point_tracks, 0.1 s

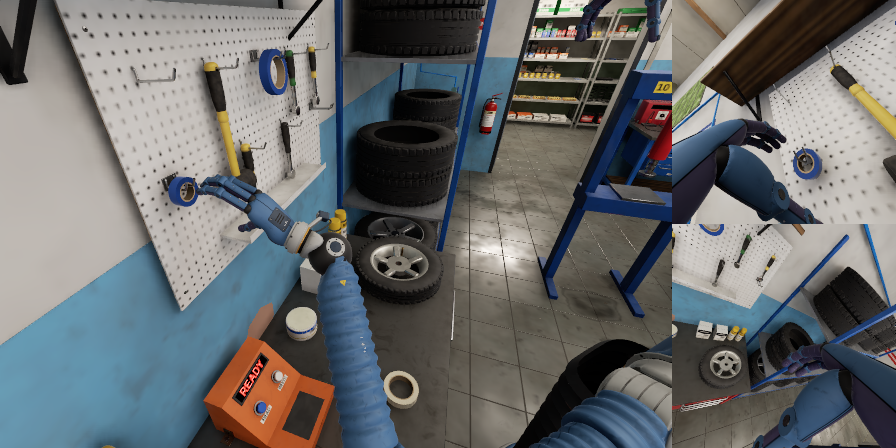R 597 -403 666, 1 84 54, -43 -48 76, 116, tips 15 -27 139, 23 111 142, 6 111 142, -11 111 137. L -224 -32 646, -89 -6 45, 29 67 68, 116, tips 16 22 141, 24 -109 142, 6 -109 142, -11 -112 138. Camera 1023, -1 -84 -54
0: (644.0, -38.3, 0.601)
1: (653.2, 35.2, 0.614)
2: (581.7, 33.8, 0.718)
3: (0.015, -0.027, 0.139)
4: (0.023, 0.111, 0.142)
5: (0.006, 0.111, 0.142)
6: (-0.011, 0.111, 0.137)
10: (273.6, 210.1, 0.593)
11: (243.0, 229.0, 0.692)
12: (208.4, 182.6, 0.600)
13: (0.016, 0.022, 0.141)
14: (0.024, -0.109, 0.142)
15: (0.006, -0.109, 0.142)
16: (-0.011, -0.112, 0.138)

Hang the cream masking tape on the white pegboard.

0: (643.5, -38.1, 0.601)
1: (652.5, 35.4, 0.614)
2: (581.3, 33.9, 0.718)
10: (290.0, 223.0, 0.608)
11: (263.7, 245.2, 0.712)
12: (229.3, 199.5, 0.633)
13: (0.016, 0.026, 0.139)
14: (0.023, -0.111, 0.142)
15: (0.006, -0.111, 0.142)
